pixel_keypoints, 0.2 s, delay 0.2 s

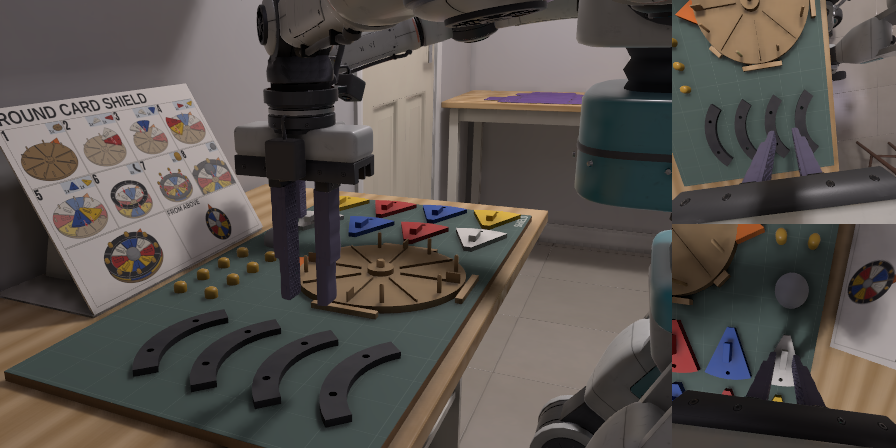R -46 -23 1193, 3 96 29, -90 -10 43, 30. L -28 65 664, 2 96 29, 90 10 -42, 30. Base. Camera 359, -2 -96 -29

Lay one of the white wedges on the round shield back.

R472385500481482504468480496 L467423500 B500500500
